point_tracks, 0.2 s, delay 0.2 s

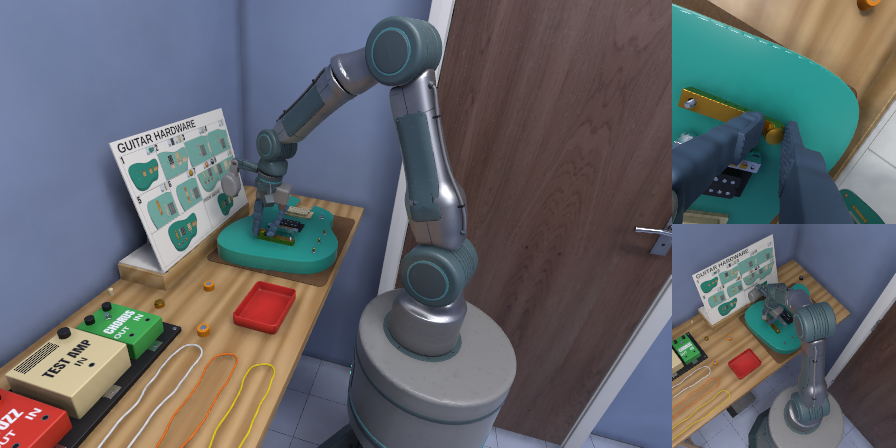R -211 15 1000, -28 84 47, -96 -28 -6, 23. Base. Camera 575, 9 -88 -47
0: (266.0, 190.0, 0.943)
1: (265.5, 230.7, 1.002)
2: (250.2, 226.3, 0.999)
base: (0.000, 0.000, 0.000)

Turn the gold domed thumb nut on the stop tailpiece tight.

0: (262.7, 190.1, 0.941)
1: (262.4, 230.9, 0.999)
2: (247.1, 226.5, 0.996)
